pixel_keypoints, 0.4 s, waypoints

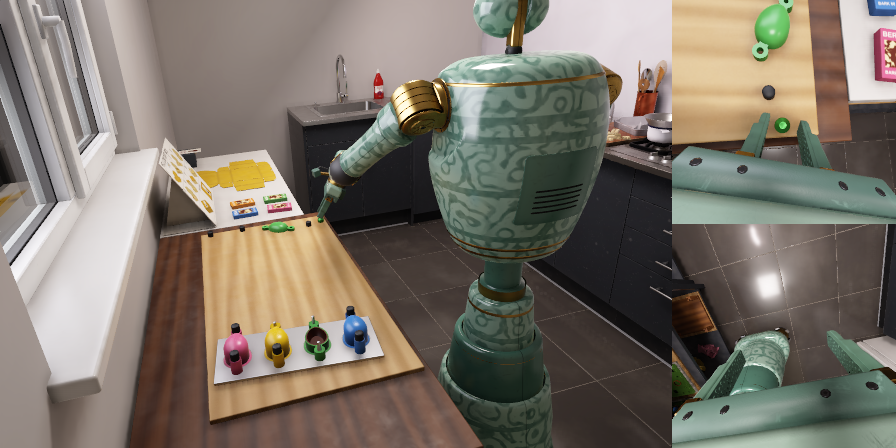R 605 -156 1716, 6 91 40, 96 -16 22, 110. L -54 -42 1698, -44 83 35, -2 -40 92, 38. Base. Camera 695, -6 -91 -40

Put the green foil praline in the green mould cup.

R668386500 L499444503484483503484492503 B500500500
